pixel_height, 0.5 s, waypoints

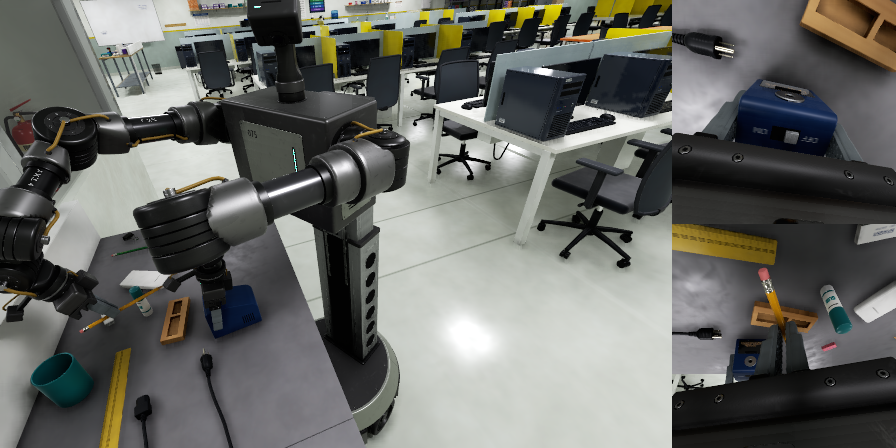R -547 541 483, 27 92 29, -72 -1 69, 6. L -342 619 531, -16 98 -7, -42 0 91, 76. Base. Camera 673, -3 57 82, 100 6 0

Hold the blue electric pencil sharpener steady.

R136329087500542500494 L214311055500500500489 B500500500
